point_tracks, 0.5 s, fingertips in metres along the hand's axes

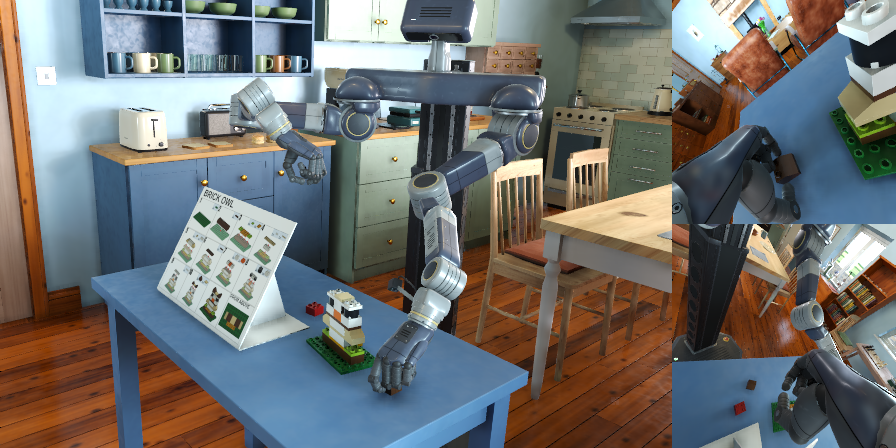R -73 -89 1451, -3 96 28, 100 3 -2, 0, tips 17 38 106, 19 57 108, 6 43 74, -10 40 66, -22 39 60. L 110 320 1190, -3 96 28, 74 -16 66, 26, tips 16 -19 106, 16 -75 107, 6 -44 74, -10 -40 67, -22 -39 60. Base. Camera 641, 3 -96 -28
0: (305.0, 134.9, 1.417)
1: (300.1, 185.4, 1.451)
2: (308.6, 185.7, 1.451)
3 thumb: (0.017, 0.038, 0.106)
4 index: (0.019, 0.057, 0.108)
5 middle: (0.006, 0.043, 0.074)
6 ring: (-0.010, 0.040, 0.066)
7 little: (-0.022, 0.039, 0.060)
10: (395.5, 331.7, 1.157)
11: (399.6, 384.0, 1.205)
12: (383.7, 392.0, 1.175)
13 thumb: (0.016, -0.019, 0.106)
14 index: (0.016, -0.075, 0.107)
15 middle: (0.006, -0.044, 0.074)
16 ring: (-0.010, -0.040, 0.067)
17 little: (-0.022, -0.039, 0.060)
base: (0.000, 0.000, 0.000)

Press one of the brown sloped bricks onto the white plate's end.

0: (305.0, 134.9, 1.417)
1: (300.2, 185.4, 1.451)
2: (308.6, 185.7, 1.451)
4 index: (0.019, 0.056, 0.107)
5 middle: (0.006, 0.043, 0.073)
6 ring: (-0.010, 0.041, 0.066)
7 little: (-0.021, 0.039, 0.059)
10: (395.4, 331.6, 1.157)
11: (395.4, 386.1, 1.197)
12: (388.0, 389.8, 1.183)
13 thumb: (0.017, -0.023, 0.106)
14 index: (0.018, -0.065, 0.106)
16 ring: (-0.010, -0.040, 0.066)
17 little: (-0.021, -0.039, 0.059)
base: (0.000, 0.000, -0.001)
